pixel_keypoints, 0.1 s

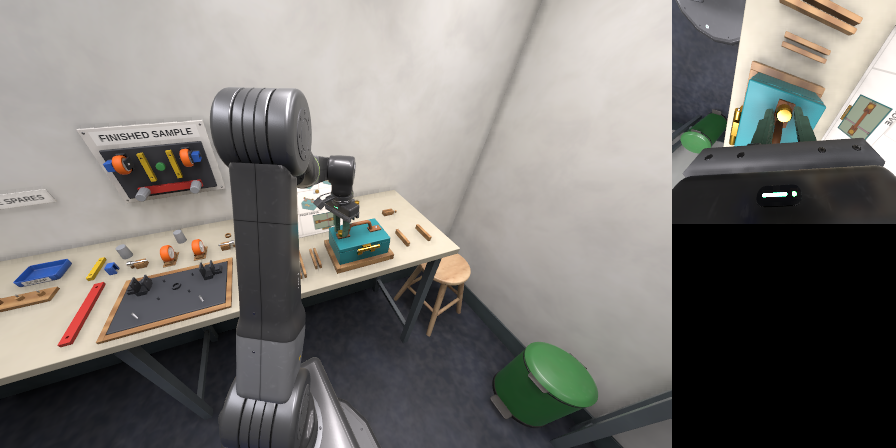R 18 23 773, -1 79 61, -69 -44 57, 28. Base. Camera 613, 0 -79 -61

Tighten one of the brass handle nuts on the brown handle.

R505464500508510510499506490 B500500500
